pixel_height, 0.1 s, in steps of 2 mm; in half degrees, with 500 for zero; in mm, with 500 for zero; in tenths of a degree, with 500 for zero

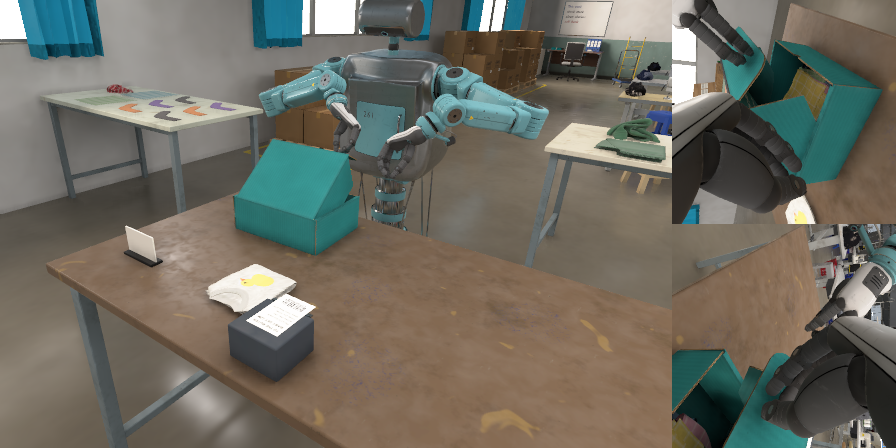R 23 364 1328, -33 84 -44, 81 0 -59, 5, tips 15 36 124, 21 56 125, 4 57 125. L 159 382 1176, -32 82 -47, 82 0 -57, 4, tips 15 -37 124, 21 -56 125, 4 -57 125. Base. Camera 1395, 1 42 91, 100 -3 0

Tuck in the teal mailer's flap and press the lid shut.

R339149515500500500501t500500500i500500500m500501500 L389172507500500500499t500500500i500499500m500500501 B500500500
